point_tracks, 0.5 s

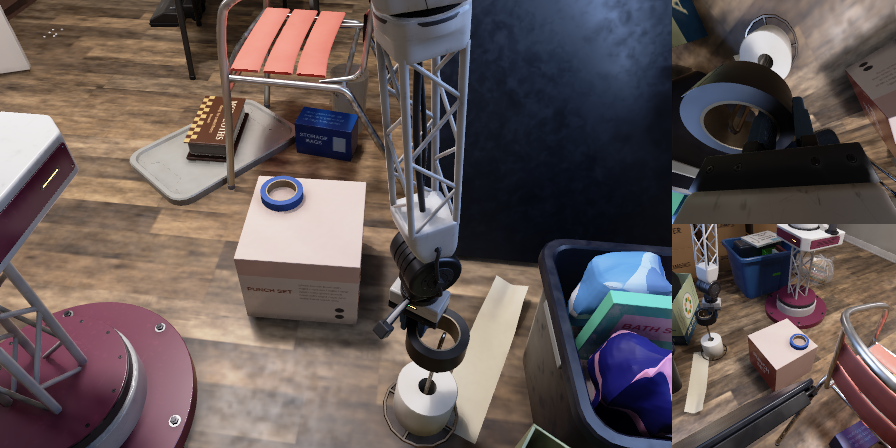R 152 190 914, 4 70 71, -83 -37 41, 23. Camera 1125, 0 -69 -73
0: (420.0, 283.6, 0.829)
1: (424.7, 327.3, 0.905)
2: (404.4, 317.0, 0.923)

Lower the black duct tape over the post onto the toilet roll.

0: (411.9, 319.1, 0.914)
1: (412.2, 353.7, 0.995)
2: (403.6, 349.1, 1.004)
